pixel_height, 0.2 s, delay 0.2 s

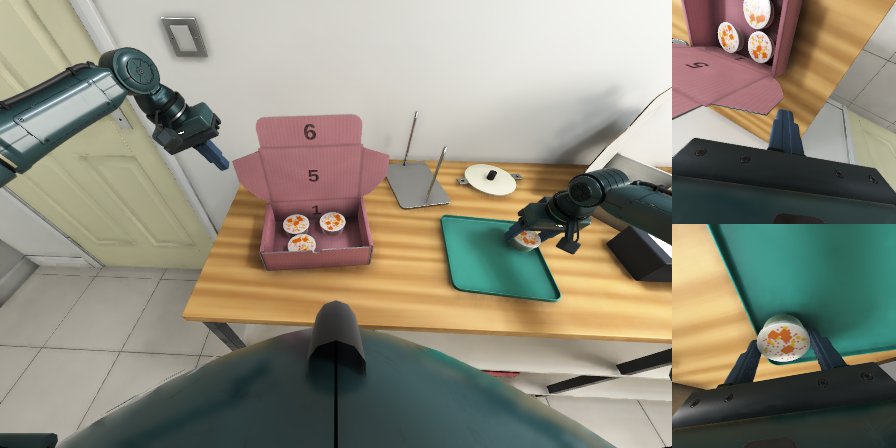R 474 503 401, 4 97 24, -100 2 9, 66. L -252 339 476, 33 93 17, -94 35 -7, 0. Base. Head 0 49. Camera 535, 0 75 66, 100 0 0

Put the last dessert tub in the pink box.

R528232046500500500497 L221162196 B500500500
